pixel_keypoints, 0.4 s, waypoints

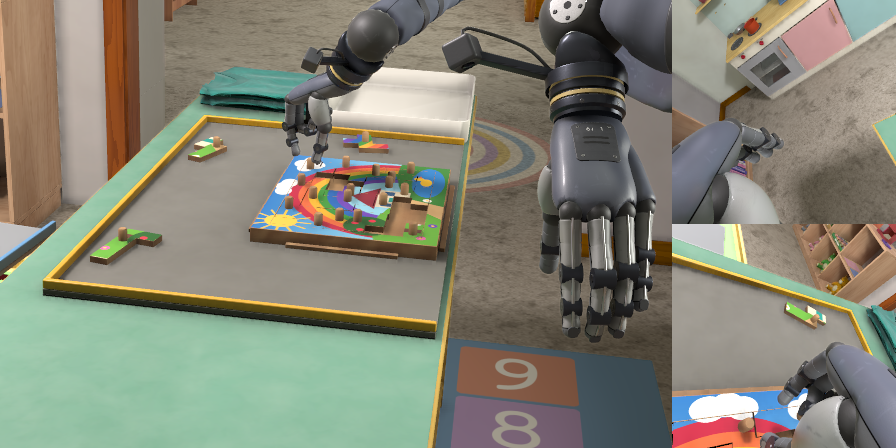R -45 -111 1689, -6 93 36, -72 -29 63, 16, tips 15 25 125, 15 69 125, 6 44 73, -10 40 66, -21 39 59. L 182 52 888, -5 93 37, -2 -37 93, 96, tips 15 12 123, 21 -106 124, 4 -106 125, -13 -107 122, -28 -104 102. Base. Camera 595, 5 -93 -37

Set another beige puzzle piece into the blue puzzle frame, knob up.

R487263531489381527479369534t500500500i500500500m500500500r500500500l500500500 L744382500
